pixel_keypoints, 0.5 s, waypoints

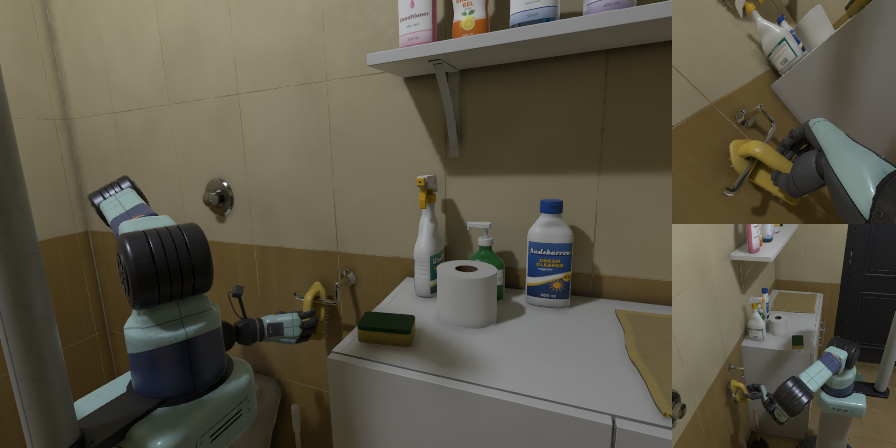R -78 243 1072, 49 -1 87, 87 -5 -49, 21, tips 15 27 124, 22 64 126, 4 63 126, -12 61 122, -28 60 109. Camera 1148, -6 -98 -20

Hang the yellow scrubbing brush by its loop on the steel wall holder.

R443650500466634496475636503t501522493i499489497m501494498r500495498l500500500
